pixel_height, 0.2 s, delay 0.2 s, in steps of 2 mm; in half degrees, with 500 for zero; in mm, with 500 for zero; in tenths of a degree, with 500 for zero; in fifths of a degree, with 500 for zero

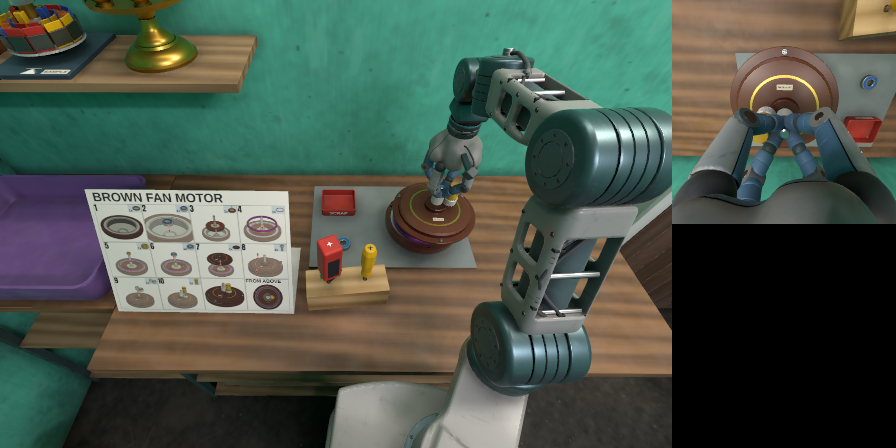R 246 532 537, 0 100 0, -71 0 71, 6, tips 0 -12 156, 13 0 156, 0 13 157, -12 0 157. Base. Head 9 51. Camera 1555, 0 78 63, 100 0 0

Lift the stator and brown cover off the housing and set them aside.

R459216515500500500494t500531476i456500459m500454456r546500456 B500500500 E499500
